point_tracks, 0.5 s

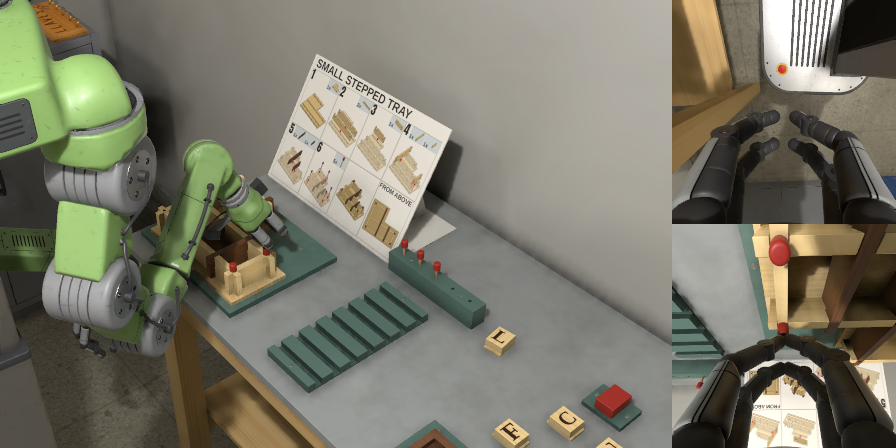R -125 23 1736, 38 50 78, -64 -47 61, 0, tips 17 -5 146, 18 8 147, -18 5 146, -18 -4 146. L -487 253 1890, 0 79 61, -82 35 -45, 9, tips 18 13 147, 18 -12 146, -18 -12 147, -18 13 146. Base. Camera 1980, 0 -79 -61
0: (241.7, 202.9, 1.642)
1: (273.5, 237.6, 1.730)
2: (267.3, 232.7, 1.742)
3: (0.017, -0.005, 0.146)
4: (0.018, 0.008, 0.147)
5: (-0.018, 0.005, 0.146)
6: (-0.018, -0.004, 0.146)
10: (93.5, 301.1, 1.817)
11: (96.5, 346.2, 1.884)
12: (109.6, 340.5, 1.897)
13: (0.018, 0.013, 0.147)
14: (0.018, -0.012, 0.146)
15: (-0.018, -0.012, 0.147)
16: (-0.018, 0.013, 0.146)
base: (0.000, 0.000, 0.000)

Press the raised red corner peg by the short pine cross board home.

0: (245.2, 197.3, 1.633)
1: (281.1, 235.7, 1.712)
2: (267.6, 224.8, 1.740)
3: (0.019, -0.020, 0.147)
4: (0.018, 0.021, 0.146)
5: (-0.018, 0.019, 0.146)
6: (-0.018, -0.019, 0.146)
10: (93.9, 300.9, 1.818)
11: (96.7, 346.1, 1.884)
12: (109.9, 340.3, 1.898)
14: (0.018, -0.013, 0.146)
15: (-0.018, -0.013, 0.147)
16: (-0.018, 0.012, 0.147)
